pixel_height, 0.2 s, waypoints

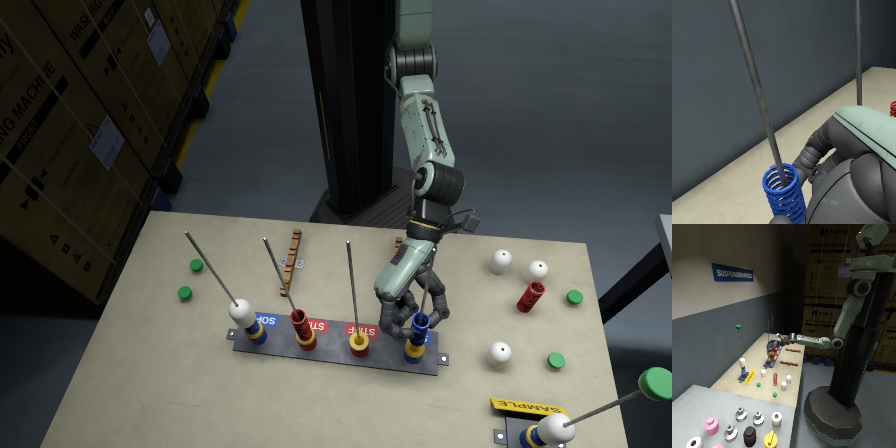R 90 731 254, 29 68 -67, -92 0 -39, 12, tips 22 34 129, 23 77 130, 8 54 75, -13 51 67. Base. Camera 888, -7 83 56, 100 8 0

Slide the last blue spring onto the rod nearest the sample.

R418338127500500500488t500505498i501492497m500499501r500500500 B500500500
